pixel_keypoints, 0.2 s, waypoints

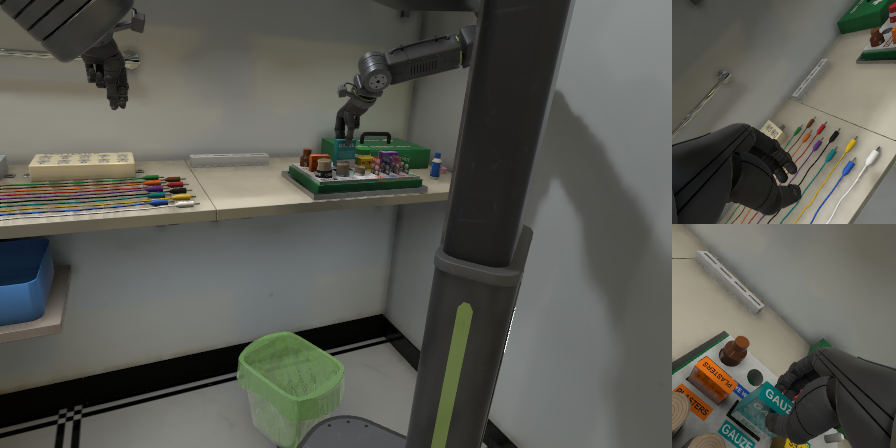R 23 -216 1132, -7 94 34, -44 -34 83, 16, tips 12 24 104, 20 53 105, 5 53 105, -8 35 47, -18 35 43. L -390 -216 770, -7 93 35, 22 36 -91, 9, tips 13 -28 104, 20 -50 105, 5 -50 105, -8 -34 55, -18 -33 50. Base. Camera 1107, 7 -93 -35

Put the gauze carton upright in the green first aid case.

R511305500510377506506375495t501510497i499494498m500496498r500499500l500500500 L273207498278319496283316502t500500500i500500500m499499500l501500499 B500500500
